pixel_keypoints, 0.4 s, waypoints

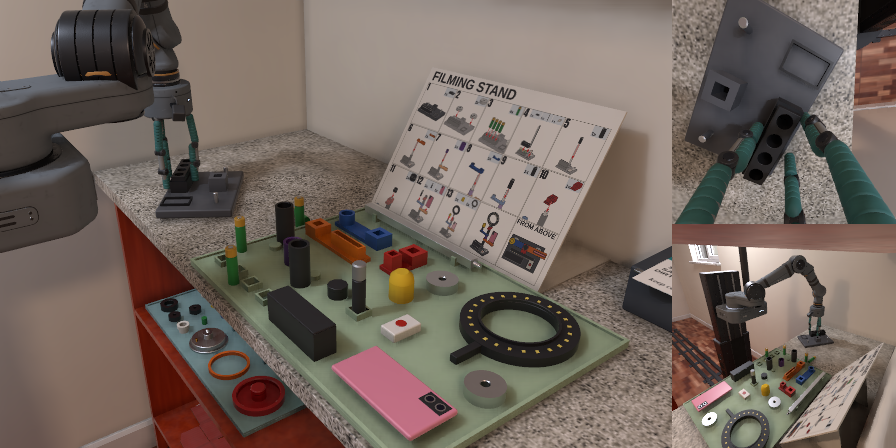R -341 -103 1309, 1 90 44, -32 41 -85, 59. Camera 1386, -1 -90 -43

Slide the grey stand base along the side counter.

R332347494345422490333437498
